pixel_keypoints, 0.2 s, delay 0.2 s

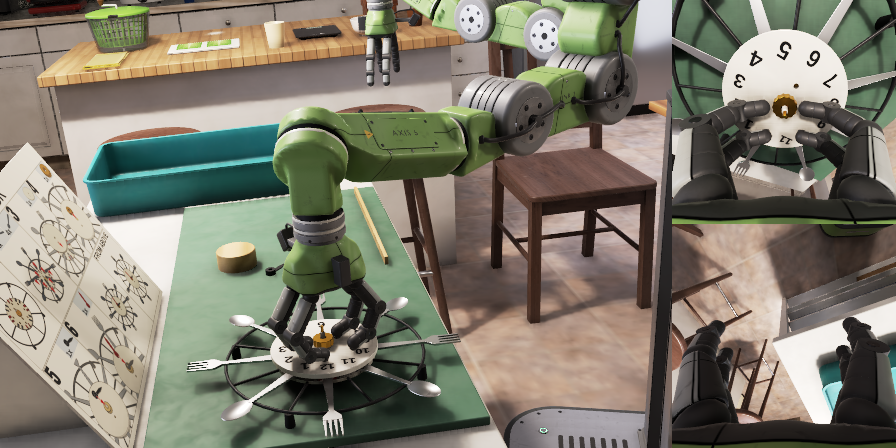R 114 -355 1886, 8 93 37, -23 38 -90, 126, tips 18 -74 147, 18 74 147, -18 74 147, -18 -74 147. L -6 152 966, 8 93 36, 84 -26 48, 27, tips 18 22 131, 18 -22 131, -18 -21 131, -18 21 131. Base. Camera 1362, -8 -93 -37

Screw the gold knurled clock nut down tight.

R544199500552266500541286500i500500500m500500500r500500500 L493544513501664521500690504t500500500i500500500m500500500r500500500 B500500500
